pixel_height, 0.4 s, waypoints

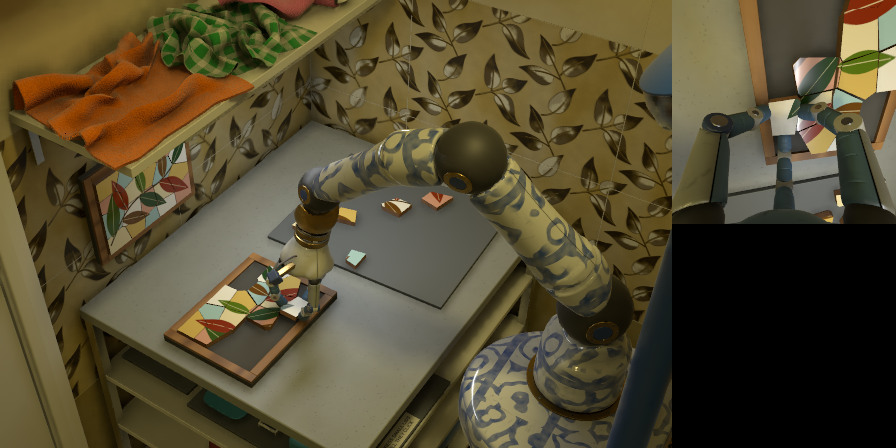R -76 1171 1160, -18 98 -4, -38 -3 92, 34, tips 0 -25 147, 23 13 146, -21 13 146. Base. Camera 1206, -1 65 76, 100 1 0

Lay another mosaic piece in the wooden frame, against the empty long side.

R297303034500500500486t500500499i500500500m500500500 B500500500
